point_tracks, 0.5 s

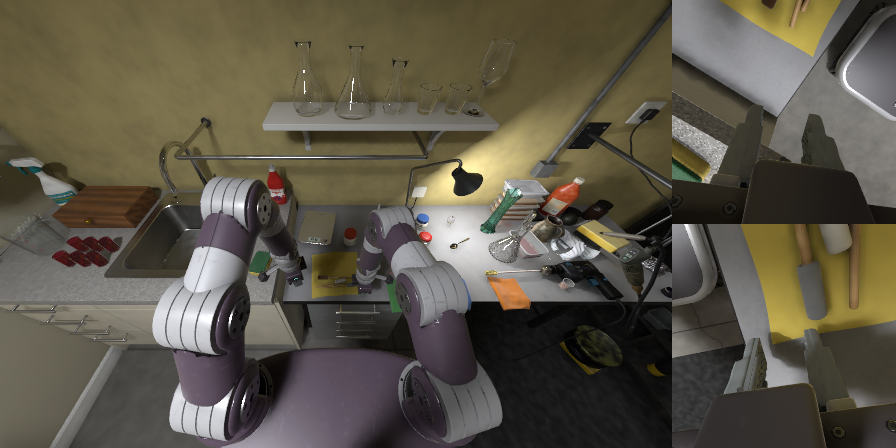R 106 267 919, 0 60 80, -1 -80 60, 35. L -142 193 805, 2 57 82, 37 76 -53, 36. Base. Head 0 48. Camera 1698, 0 -67 -75
0: (363.9, 276.1, 0.823)
1: (361.3, 294.7, 0.902)
2: (360.2, 281.7, 0.935)
10: (289.4, 262.8, 0.706)
11: (297.7, 283.9, 0.790)
12: (293.5, 270.0, 0.819)
base: (0.000, 0.000, 0.000)
head: (-0.002, 0.838)

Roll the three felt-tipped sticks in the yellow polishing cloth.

0: (363.8, 276.2, 0.822)
1: (361.3, 294.8, 0.902)
2: (360.2, 281.8, 0.935)
10: (297.3, 265.6, 0.732)
11: (303.3, 286.9, 0.813)
12: (300.8, 272.9, 0.845)
